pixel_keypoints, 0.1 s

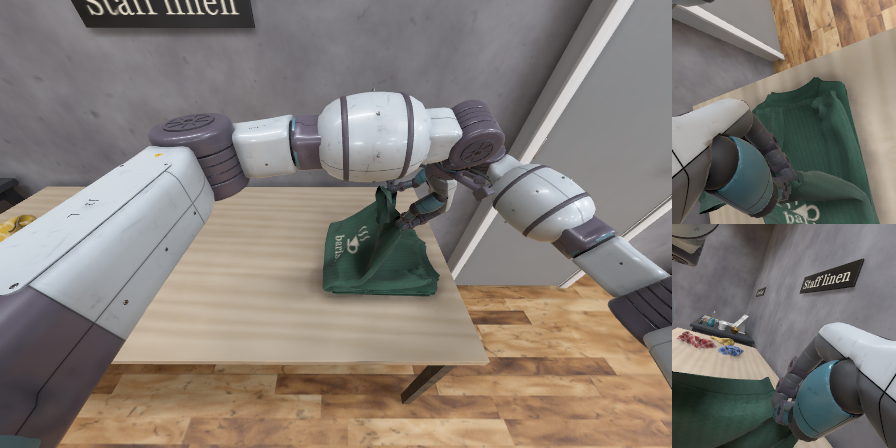R 180 -116 700, -63 58 51, -72 -68 -13, 0, tips 22 54 151, 31 65 153, 7 65 153. L 171 -2 576, -64 55 53, -68 -9 -73, 0, tips 18 -56 150, 29 -69 155, 6 -69 154. Base. Head 0 43. Camera 1451, 0 -73 -68

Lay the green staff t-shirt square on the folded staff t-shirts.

R593411520562454516559447516t504531484i499479489m500491496 L613464523569504520572505520t508471485i501525488m501512494 B500500500 E500500
